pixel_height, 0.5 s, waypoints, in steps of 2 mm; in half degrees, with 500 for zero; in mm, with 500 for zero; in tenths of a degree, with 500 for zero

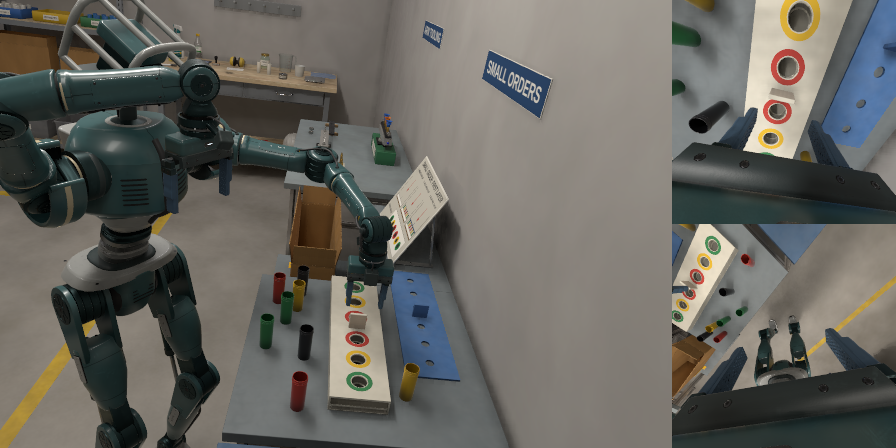R -206 384 830, 0 100 0, -57 0 -82, 110. L 159 726 1040, 0 100 -1, 100 0 1, 72. Base. Camera 1685, 5 44 90, 99 -12 0

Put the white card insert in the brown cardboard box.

L358312456500501500500 B500500500
